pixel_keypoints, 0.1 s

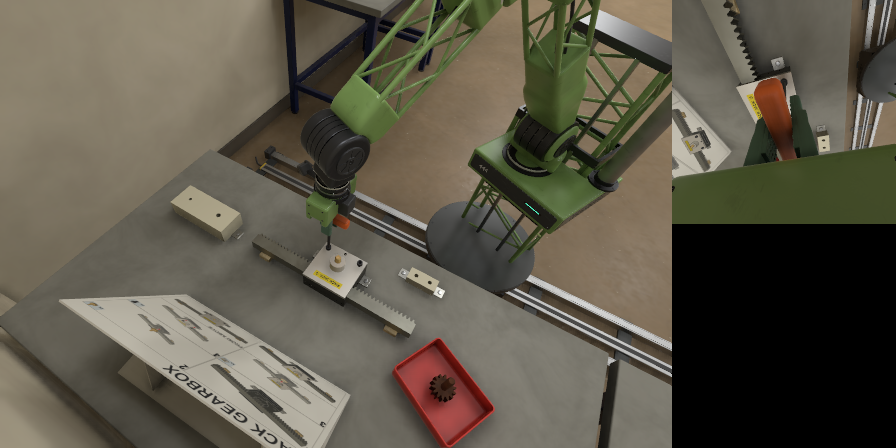R -14 12 780, -5 59 81, 53 -67 52, 17. Base. Camera 763, 4 -59 -81

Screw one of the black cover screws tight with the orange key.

R495453501489510508496503494 B500500500
